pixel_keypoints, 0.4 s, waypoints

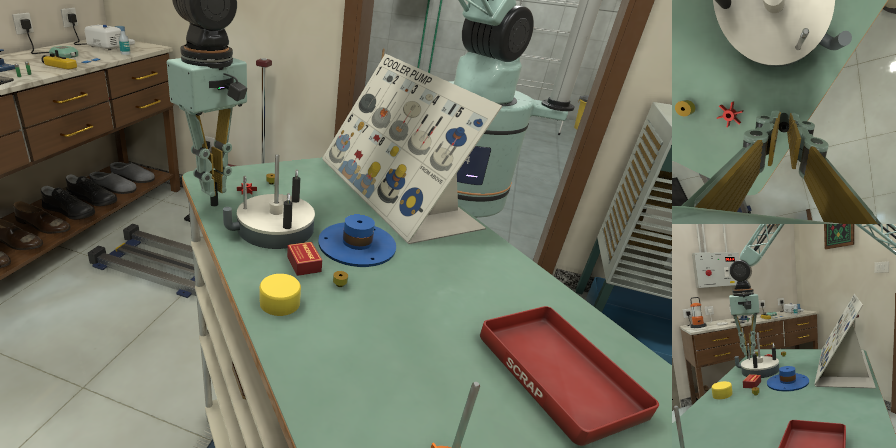R -249 -85 991, -8 86 50, -67 33 -66, 14. Camera 499, 8 -86 -50

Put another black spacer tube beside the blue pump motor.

R375352501387431506368441495
